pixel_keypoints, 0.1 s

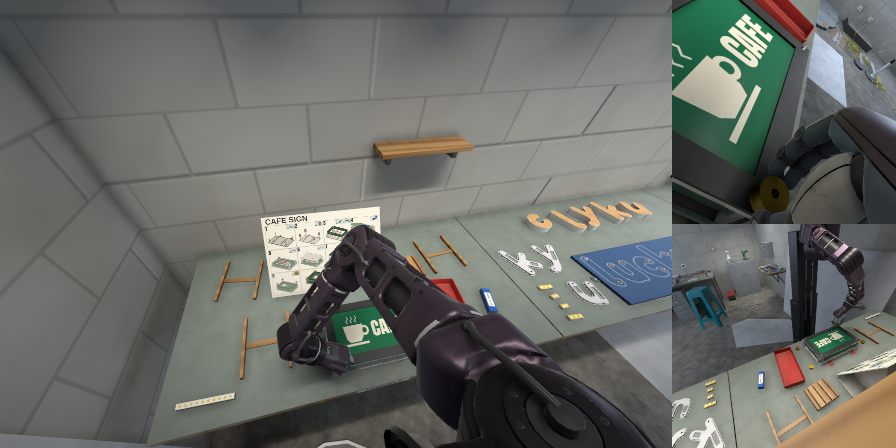R 2 377 642, 0 74 67, 100 -1 1, 25, tips 14 20 104, 20 58 105, 5 57 105, -8 34 49, -18 34 43. Base. Head -28 42. Camera 1607, 0 -74 -67

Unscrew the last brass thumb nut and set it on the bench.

R500677501492696514509710486t500500500i500500500m500501500r500500502l501499501 B500500500
